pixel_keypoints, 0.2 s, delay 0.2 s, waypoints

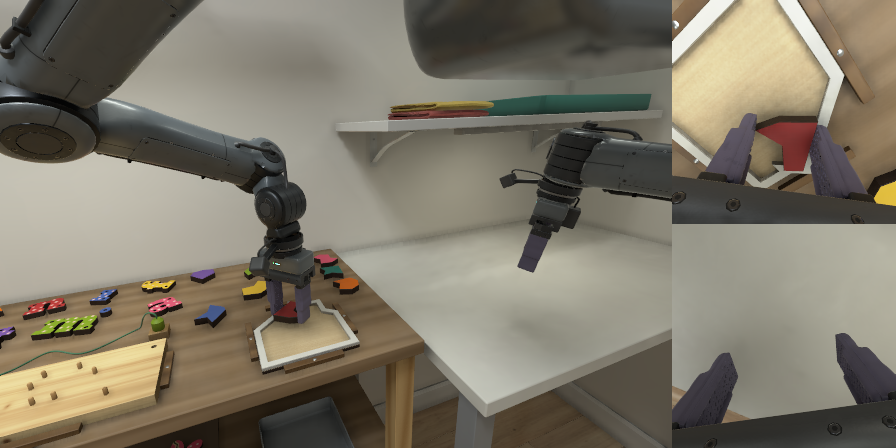R 393 63 653, -13 91 40, 57 -26 78, 94. L -88 165 616, 4 95 30, -88 -11 46, 52. Base. Camera 365, -4 -96 -29

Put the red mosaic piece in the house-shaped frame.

R715462500 L448542504441623501467634508 B500501500
